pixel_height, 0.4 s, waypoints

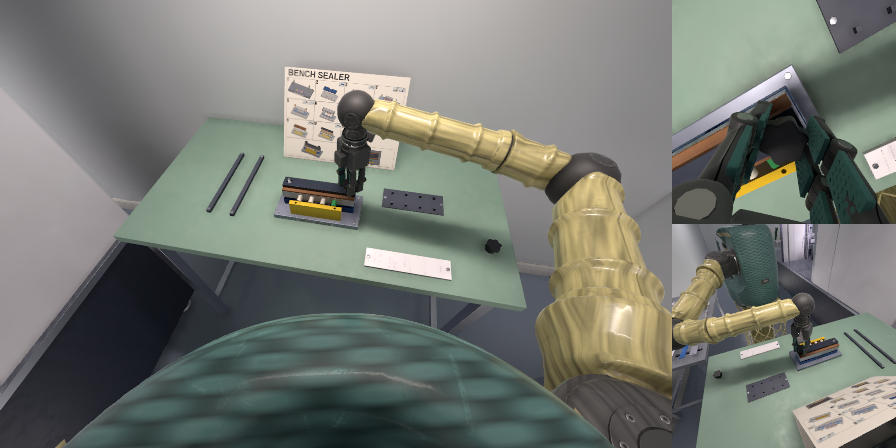R 43 578 569, -1 100 1, 54 1 -84, 35. Base. Head -3 54. Camera 696, 0 81 59, 100 0 0

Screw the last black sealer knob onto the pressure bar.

R349183119500501500518 B500500500
